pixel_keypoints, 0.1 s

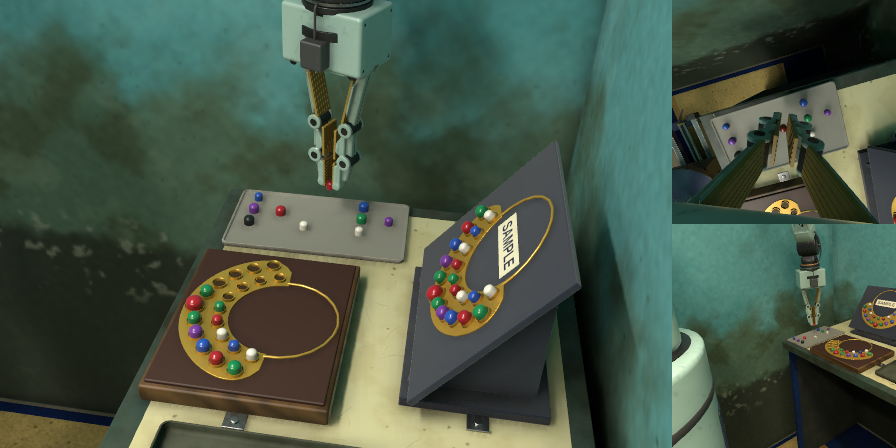R -2 -77 1132, -2 83 56, 84 31 -44, 10. Camera 639, 3 -83 -55

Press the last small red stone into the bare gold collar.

R482312461475429461487437464
